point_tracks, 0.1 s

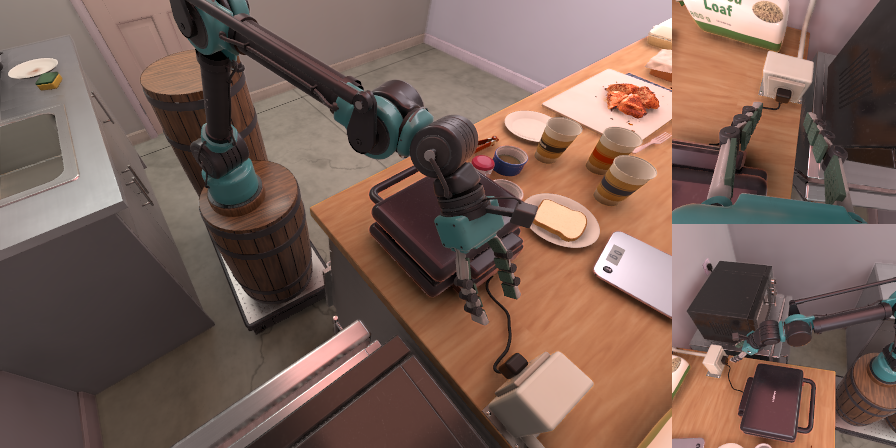R 250 119 490, 39 89 22, -83 45 -33, 64. Camera 647, -3 -62 -78
0: (471.2, 231.2, 0.463)
1: (510.5, 285.2, 0.504)
2: (475.3, 313.1, 0.476)

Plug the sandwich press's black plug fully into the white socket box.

done
